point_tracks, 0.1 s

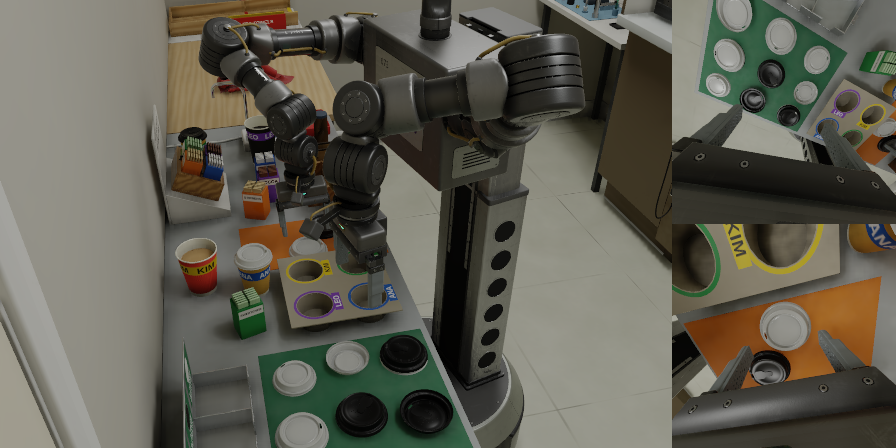R -70 7 1541, 8 81 57, -98 18 -12, 91. L 35 86 1055, 3 82 57, -41 -51 76, 110. Base. Camera 955, -3 -82 -57
0: (299.6, 182.4, 1.472)
1: (328.3, 221.6, 1.548)
2: (281.8, 230.0, 1.534)
10: (355.6, 214.5, 0.987)
11: (339.8, 254.3, 1.105)
12: (375.1, 300.4, 1.006)
base: (0.000, 0.000, 0.000)

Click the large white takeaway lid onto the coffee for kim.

0: (299.8, 185.5, 1.477)
1: (328.4, 224.5, 1.552)
2: (282.0, 232.9, 1.539)
10: (355.5, 214.4, 0.987)
11: (339.7, 254.2, 1.105)
12: (375.1, 300.3, 1.007)
